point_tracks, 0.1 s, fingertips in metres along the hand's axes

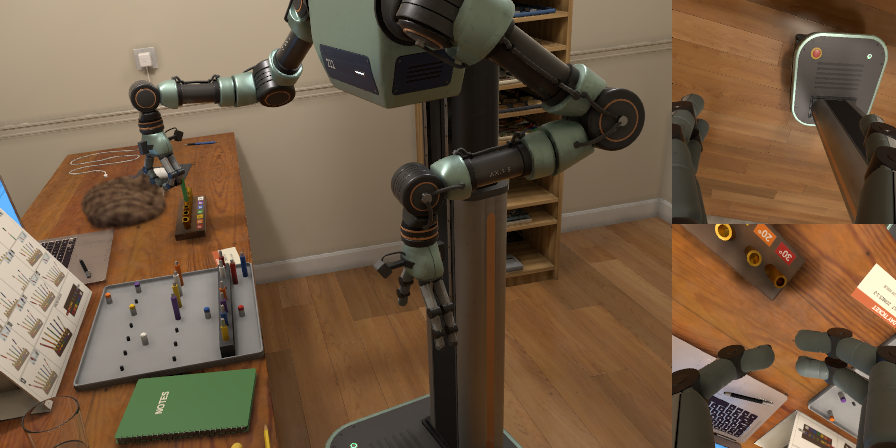R -433 -93 1606, 11 91 40, 80 15 -57, 15, tips 0 -16 129, 12 16 130, -12 16 130. L 148 159 1072, 9 91 40, -38 -34 86, 126, tips 0 75 145, 12 -74 147, -12 -74 147. Base. Camera 1429, -9 -91 -40
0: (154.1, 141.0, 1.559)
1: (160.2, 185.7, 1.616)
2: (169.2, 187.3, 1.596)
3 thumb: (0.000, -0.016, 0.129)
4 index: (0.012, 0.016, 0.130)
5 middle: (-0.012, 0.016, 0.130)
10: (419.5, 253.8, 1.024)
11: (402.1, 297.8, 1.135)
12: (445.0, 338.2, 1.010)
13 thumb: (0.000, 0.075, 0.145)
14 index: (0.012, -0.074, 0.147)
15 middle: (-0.012, -0.074, 0.147)
base: (0.000, 0.000, 0.000)

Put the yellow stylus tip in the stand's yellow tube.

0: (149.1, 151.1, 1.513)
1: (156.1, 196.7, 1.570)
2: (164.3, 198.5, 1.550)
3 thumb: (0.000, -0.017, 0.130)
4 index: (0.012, 0.016, 0.131)
5 middle: (-0.012, 0.016, 0.131)
10: (419.6, 253.8, 1.024)
11: (402.1, 297.7, 1.136)
12: (445.0, 338.2, 1.010)
